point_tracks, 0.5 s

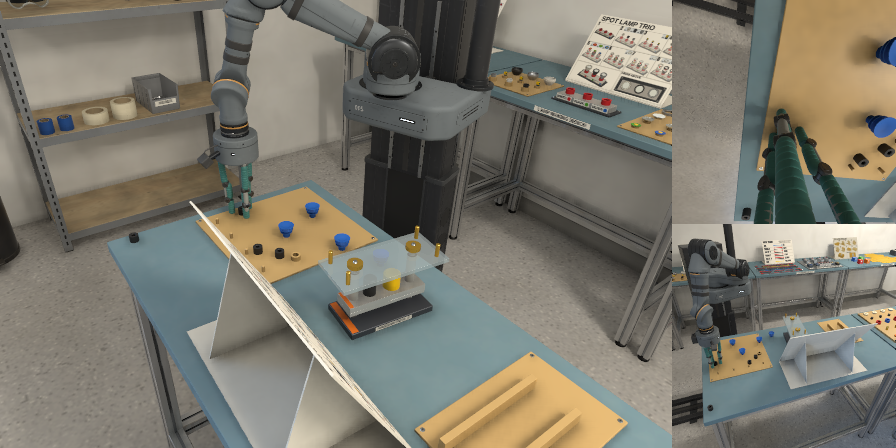R -232 -39 1289, -1 84 54, 100 1 1, 36. Base. Camera 678, 2 -84 -54
0: (237.0, 163.1, 1.225)
1: (229.9, 206.9, 1.289)
2: (252.5, 207.1, 1.289)
base: (0.000, 0.000, 0.000)

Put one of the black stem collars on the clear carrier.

0: (237.6, 163.3, 1.226)
1: (234.7, 207.2, 1.289)
2: (247.9, 207.4, 1.290)
